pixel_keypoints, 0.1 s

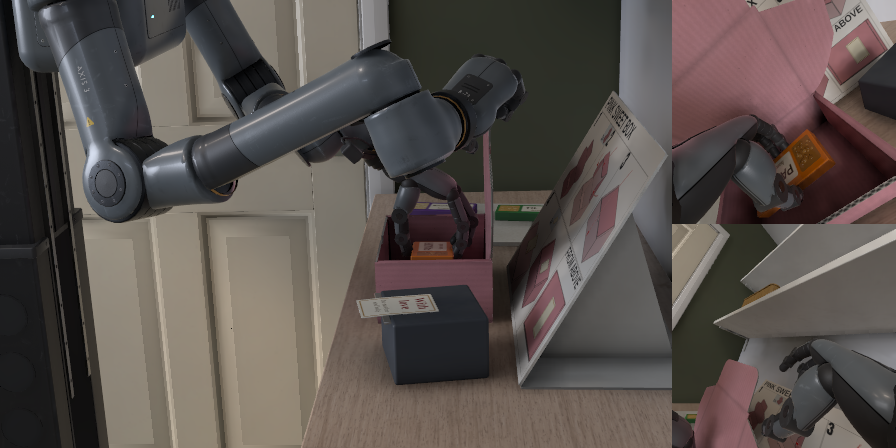R 180 -132 1238, 34 27 90, 51 -86 6, 46, tips 17 3 124, 27 88 125, 6 44 75, -13 40 67. L 135 30 1465, 5 96 27, -99 2 11, 53, tips 17 -12 124, 27 -81 125, 6 -82 124, -15 -79 121. Base. Camera 506, -5 -96 -27

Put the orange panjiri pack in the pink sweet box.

R628272500638365500663299500t500500500i500499500m500500500r500500500 L591438507574562506615560507t501489499i500506500m500503500r500500500 B500500500
